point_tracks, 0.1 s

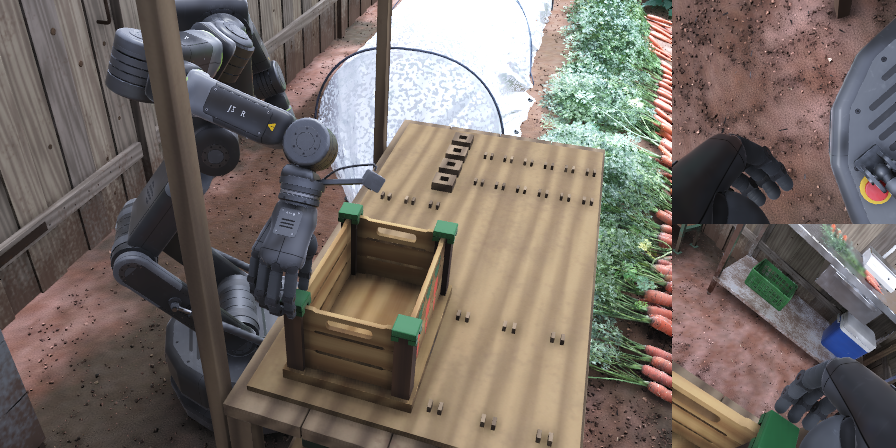R -59 106 963, 0 82 57, -36 54 -76, 43, tips 14 18 124, 21 76 126, 4 76 125, -12 76 121, -28 78 109. L -147 20 2172, -64 66 39, -76 -49 -41, 42, tips 15 -18 125, 21 -75 125, 4 -75 125, -12 -76 122, -27 -78 109. Base. Camera 1672, -1 -82 -57
0: (291.7, 228.9, 0.894)
1: (303.0, 282.3, 0.987)
2: (285.5, 309.1, 0.938)
3: (0.014, 0.018, 0.124)
4: (0.021, 0.076, 0.126)
5: (0.004, 0.076, 0.125)
6: (-0.012, 0.076, 0.121)
7: (-0.028, 0.078, 0.109)
10: (313.3, 204.6, 2.125)
11: (283.2, 224.4, 2.159)
12: (298.0, 233.6, 2.184)
13: (0.015, -0.018, 0.125)
14: (0.021, -0.075, 0.125)
15: (0.004, -0.075, 0.125)
16: (-0.012, -0.076, 0.122)
17: (-0.027, -0.078, 0.109)
base: (0.000, 0.000, 0.000)

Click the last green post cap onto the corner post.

0: (291.7, 227.5, 0.892)
1: (303.1, 281.1, 0.985)
2: (285.5, 307.9, 0.936)
3: (0.015, 0.018, 0.124)
6: (-0.012, 0.077, 0.121)
7: (-0.028, 0.079, 0.109)
10: (313.3, 204.6, 2.125)
11: (283.2, 224.4, 2.159)
12: (297.9, 233.5, 2.184)
13: (0.015, -0.018, 0.124)
17: (-0.027, -0.077, 0.109)
